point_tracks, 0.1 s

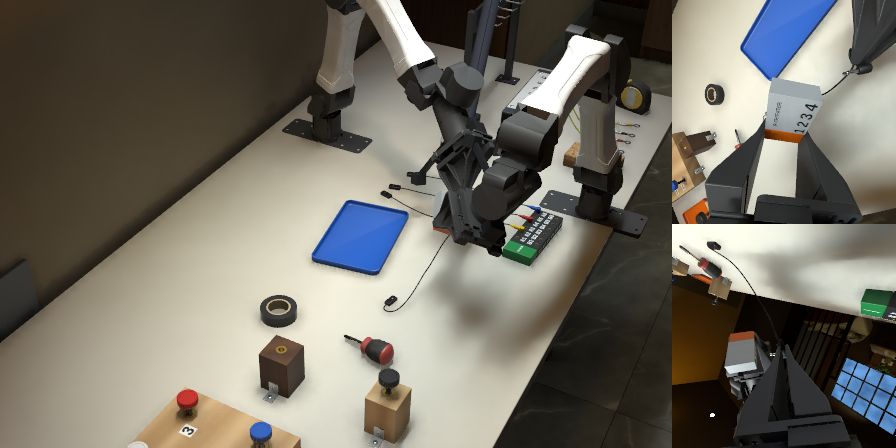R 218 -40 1626, 21 83 -52, 77 20 61, 6. L 185 1 1531, -51 57 65, 86 29 42, 39. Camera 1030, 0 -81 -58
0: (440.7, 146.8, 1.689)
1: (453.8, 198.6, 1.618)
2: (463.7, 201.7, 1.634)
10: (491.0, 180.3, 1.454)
11: (460.8, 228.8, 1.544)
12: (432.0, 218.6, 1.519)

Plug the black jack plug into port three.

0: (439.3, 146.6, 1.693)
1: (454.2, 194.9, 1.616)
2: (462.0, 197.9, 1.628)
10: (486.9, 174.5, 1.459)
11: (451.0, 218.6, 1.549)
12: (428.4, 212.0, 1.523)
